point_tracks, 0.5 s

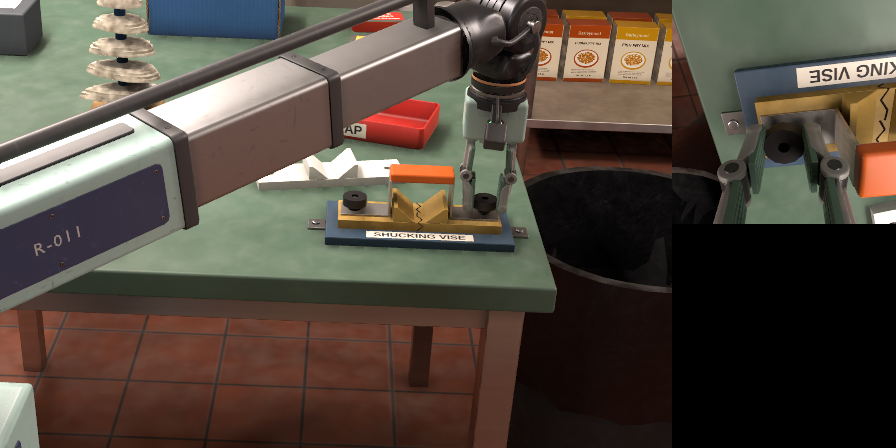R 184 -33 1375, -4 89 46, -100 -8 6, 28. Base. Camera 653, 4 -88 -46
0: (494.7, 105.1, 1.320)
1: (503.9, 197.8, 1.374)
2: (465.1, 194.9, 1.377)
base: (0.000, 0.000, 0.000)

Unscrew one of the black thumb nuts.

0: (494.2, 102.4, 1.319)
1: (485.7, 190.6, 1.383)
2: (482.6, 197.2, 1.366)
